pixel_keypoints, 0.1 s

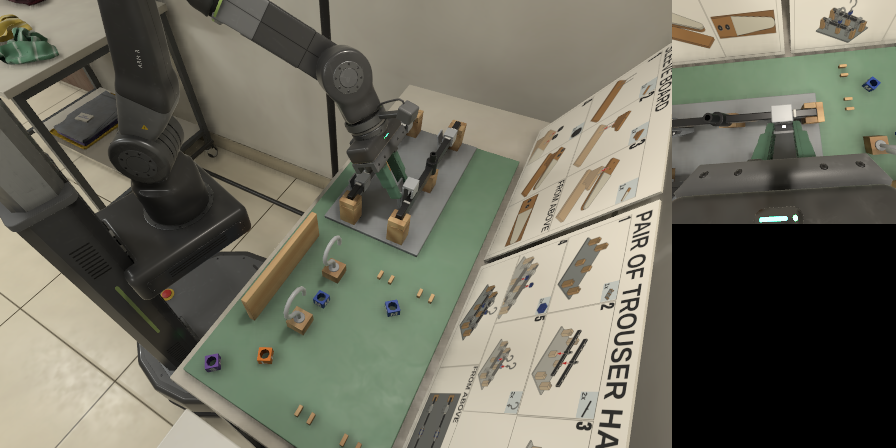R 114 -69 728, 46 72 52, -51 69 -51, 25. Base. Camera 630, -5 -62 -78

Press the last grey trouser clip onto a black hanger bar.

R533360499563438491558448508 B500500500
